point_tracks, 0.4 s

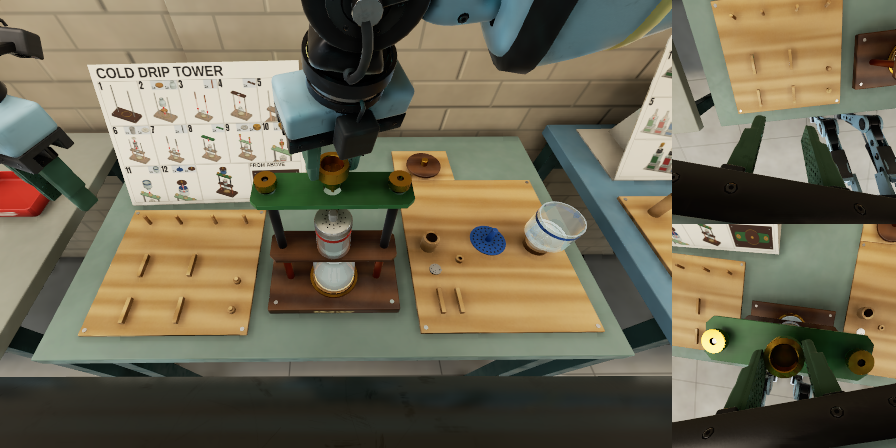R -4 -72 359, -10 36 93, 94 -29 21, 39. L -322 -37 364, 0 57 82, 94 27 -19, 39. Base. Head 0 55. Camera 573, 0 -57 -82
0: (343.8, 82.0, 0.248)
1: (307.7, 168.4, 0.353)
2: (354.3, 156.1, 0.365)
10: (-34.2, 103.1, 0.265)
11: (85.6, 198.9, 0.359)
12: (46.8, 186.2, 0.370)
base: (0.000, 0.000, 0.000)
head: (-0.001, 0.960)

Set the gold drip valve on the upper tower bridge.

0: (344.6, 93.4, 0.256)
1: (323.4, 170.1, 0.365)
2: (339.2, 165.9, 0.369)
10: (-34.2, 102.9, 0.265)
11: (85.7, 198.7, 0.359)
12: (46.9, 186.1, 0.370)
